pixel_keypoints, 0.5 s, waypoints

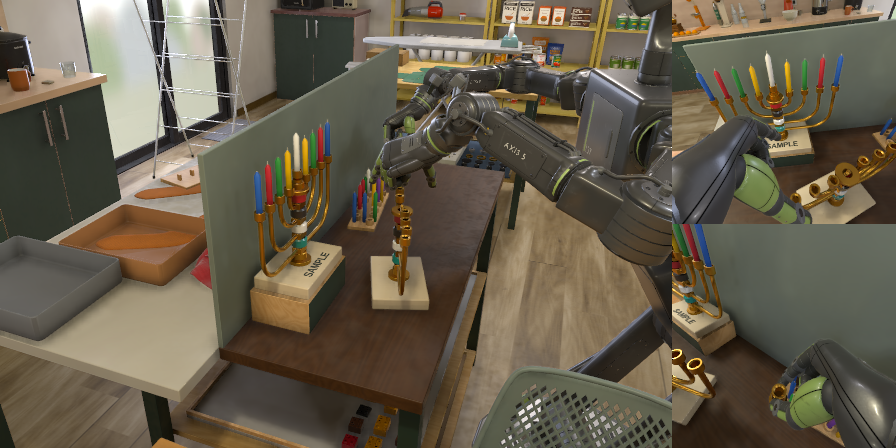R 160 -182 1490, -3 100 -5, -100 -2 6, 6, tips 14 32 125, 16 61 126, 7 45 62, -10 43 56, -22 42 51. L 125 -82 1077, 7 55 83, 99 6 -13, 66, tips 14 8 124, 15 -103 124, 6 -43 74, -10 -40 66, -22 -39 59. Base. Camera 1542, 0 -89 -45

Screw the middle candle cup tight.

R562324483564393483557393482t502516495i502485495m500500500r500500500l500500500 L568380499586445500546442498t501492500i500511501m500500500r500500500l500500500 B500500500
